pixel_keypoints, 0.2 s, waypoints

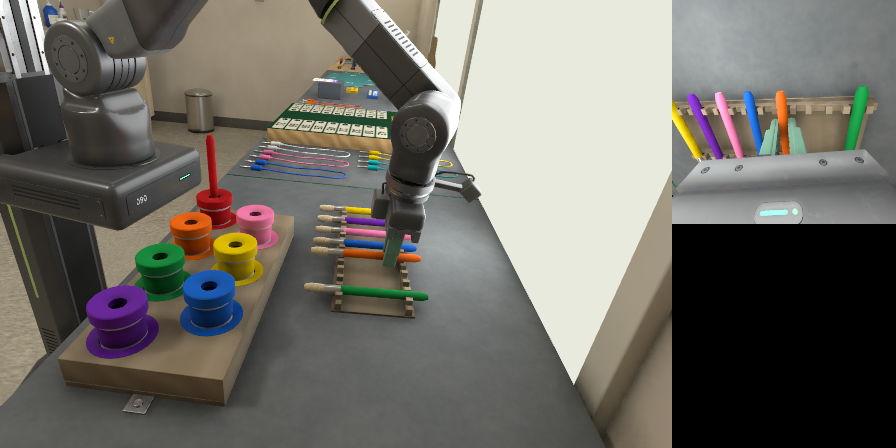R 87 51 680, -13 80 59, -6 59 -81, 11. Camera 382, 7 -89 -46

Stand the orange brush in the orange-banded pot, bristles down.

R573413469555507467556519479
